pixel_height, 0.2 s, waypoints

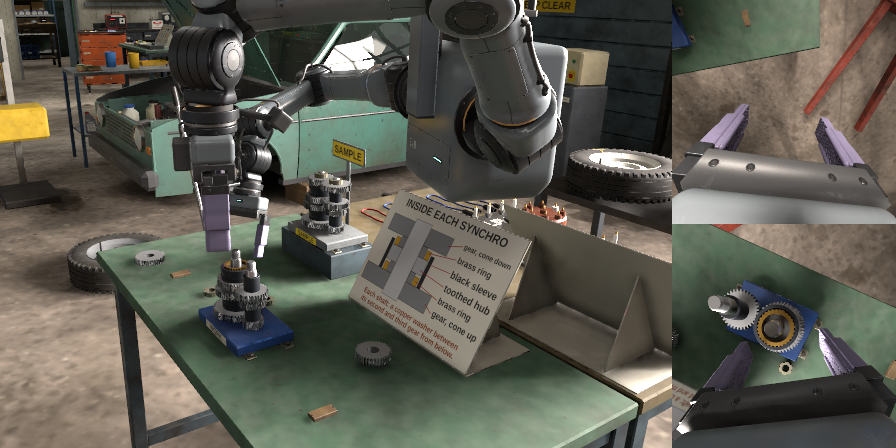R -214 558 1371, -14 93 -33, -93 0 38, 94. L -149 286 775, 0 100 0, 22 0 -97, 94. Base. Camera 732, 0 34 94, 100 -1 0

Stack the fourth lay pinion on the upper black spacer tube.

R229243172496518501500 L215226446 B500500500
